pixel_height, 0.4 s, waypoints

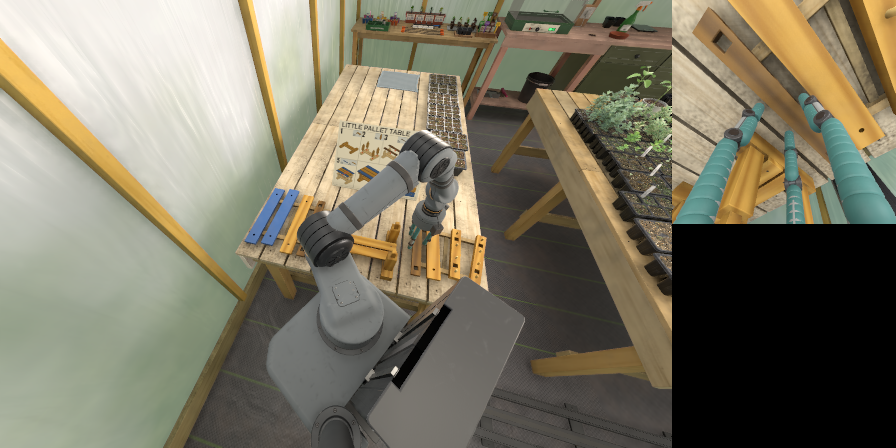R 328 798 493, 1 100 0, 97 -1 -24, 63. Base. Camera 832, 0 81 59, 100 0 0

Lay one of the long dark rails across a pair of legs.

R415240029500500500477 B500500500
